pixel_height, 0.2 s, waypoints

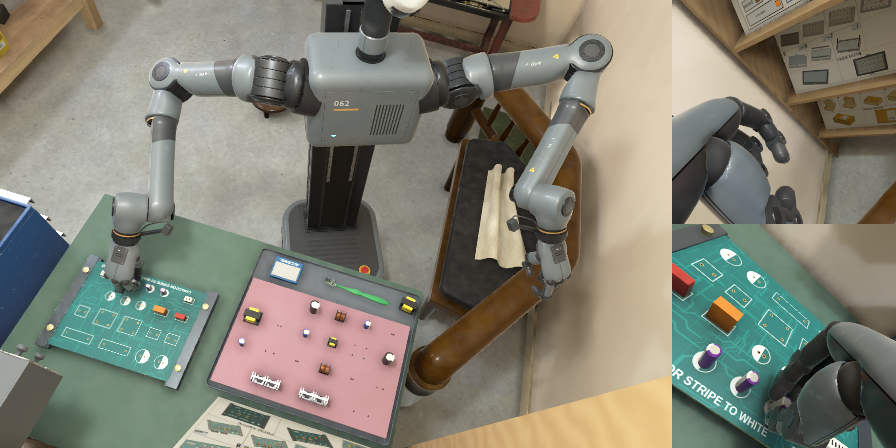R -425 1123 440, -5 100 0, -28 -2 -96, 6, tips 17 34 123, 24 56 125, 6 56 125, -13 42 57. L 562 981 415, 0 100 -1, -36 1 93, 11, tips 17 -28 107, 26 -65 109, 6 -44 75, -13 -40 66. Base. Camera 1164, 7 87 49, 100 -8 0

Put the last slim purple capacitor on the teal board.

R133279050500500500523t500488500i501514500m500515500r500499505 L531281183500500500501t500500500i500500500m500500499r500500500 B500500500
